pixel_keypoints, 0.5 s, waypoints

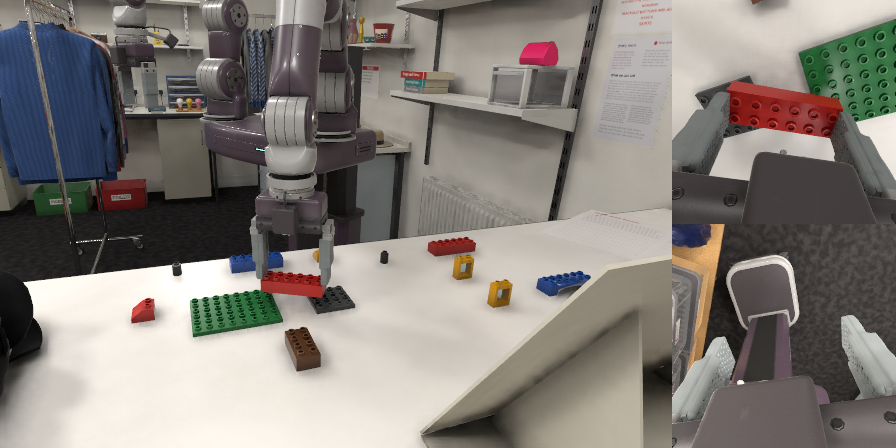R -451 -283 1012, -3 94 35, -77 -24 59, 94. L -64 72 669, -1 94 35, -98 -7 16, 89. Base. Camera 364, 3 -94 -34

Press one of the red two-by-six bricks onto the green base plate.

R297231500317318500292312500 L398466462369589431436577499 B500500500
